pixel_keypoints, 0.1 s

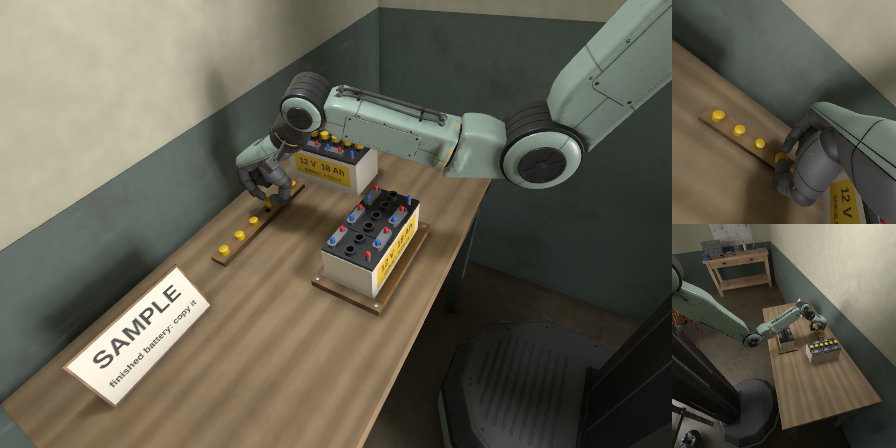R -140 -50 768, 8 71 70, -86 -31 41, 4, tips 22 37 129, 24 69 131, 8 52 83, -13 48 74. Base. Camera 539, -9 -71 -70

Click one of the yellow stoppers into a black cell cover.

R428382428446462438439458435t501505498i501495498m500500496r500500497 B500500500
